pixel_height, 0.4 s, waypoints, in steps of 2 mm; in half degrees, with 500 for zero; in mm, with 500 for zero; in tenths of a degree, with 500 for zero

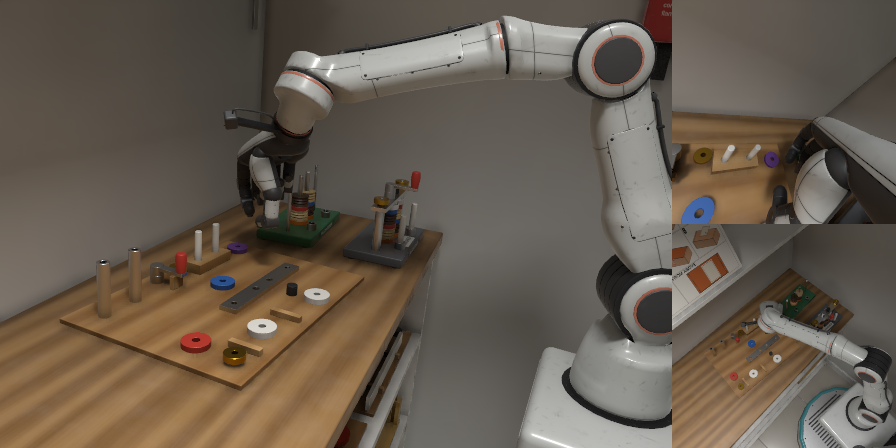R -113 331 976, -1 100 1, -45 -1 89, 25, tips 23 34 155, 24 99 157, 9 62 105, -14 57 94, -30 56 84. Base. Camera 1276, 3 31 95, 100 -9 0

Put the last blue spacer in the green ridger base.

R225267449500555499501t500500500i500500500m500500500r500500500l500500500 B500500500
